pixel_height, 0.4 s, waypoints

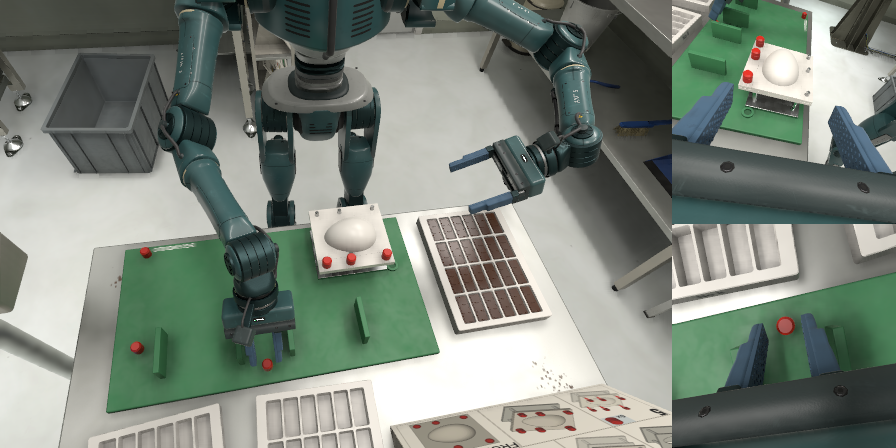R -78 700 187, 7 89 -45, -98 -1 -18, 32. L 278 554 465, -91 38 -19, -21 -2 98, 90. Base. Camera 759, 5 83 55, 100 -6 0

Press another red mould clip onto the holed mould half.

R265360035500507500500 L464185206 B500500500
